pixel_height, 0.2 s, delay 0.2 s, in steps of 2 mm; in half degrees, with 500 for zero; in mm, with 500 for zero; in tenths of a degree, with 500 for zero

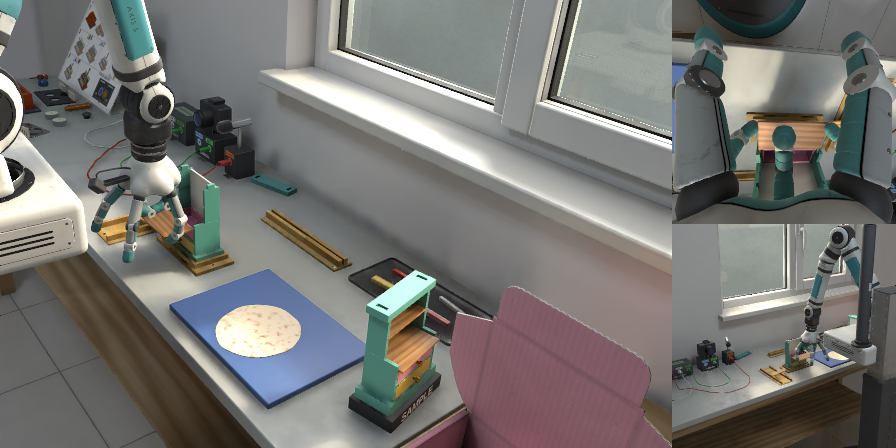R -298 601 1061, -5 100 6, 16 -5 99, 109, tips 0 -100 142, 92 -30 144, 40 52 147, 13 -17 94, -42 -11 147. Base. Camera 1461, 3 47 88, 100 -7 0

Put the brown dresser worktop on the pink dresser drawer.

R152227430502498502486i500500500m491492500r500500500l508505498 B500500500
